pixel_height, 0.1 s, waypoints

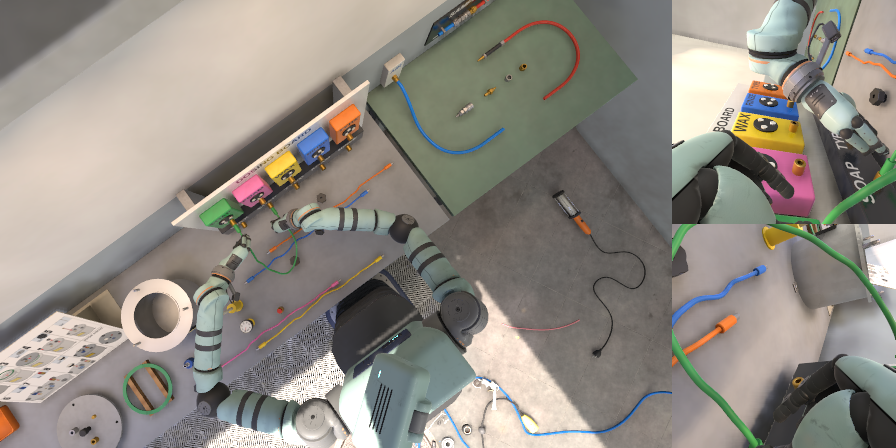R -206 1232 92, -23 89 38, -86 0 -52, 13, tips 13 21 105, 13 57 105, 6 36 62. L -304 1102 16, -17 79 59, -71 32 -63, 13, tips 13 -21 104, 12 -58 105, 6 -36 63. Base. Camera 1323, -1 100 6, 100 1 0

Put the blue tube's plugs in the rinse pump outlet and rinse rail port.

R285220103502515500501t500499500i500500500m500500500 L240246231497485501501t500500500i500501500m500500500 B500500500
